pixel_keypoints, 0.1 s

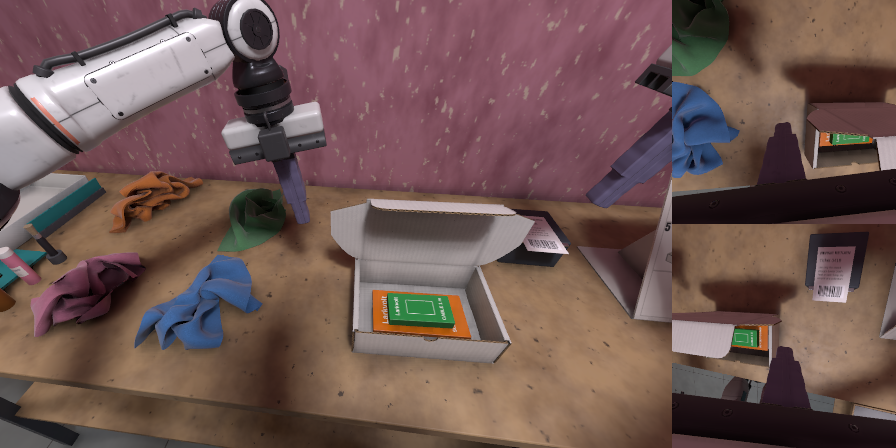R 356 -38 374, -27 71 65, 94 33 3, 0. L -57 -17 471, 17 76 63, 98 -19 -4, 0. Base. Head -6 40. Camera 472, 0 -76 -65

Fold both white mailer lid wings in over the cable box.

R822370626737479603751485600 L445385501473482500459486501 B500500500 E499500
